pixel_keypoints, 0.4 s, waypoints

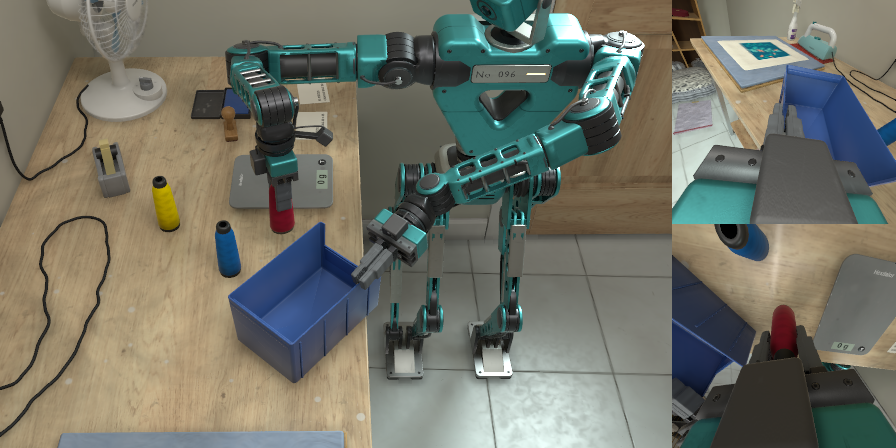R -105 -52 1355, 0 69 72, -35 -67 65, 35. L 45 91 1224, -64 69 -33, -75 -48 46, 7. Camera 1075, 0 -69 -72

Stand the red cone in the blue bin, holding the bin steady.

R441347447448438452441414449 L568505500521573499530582501
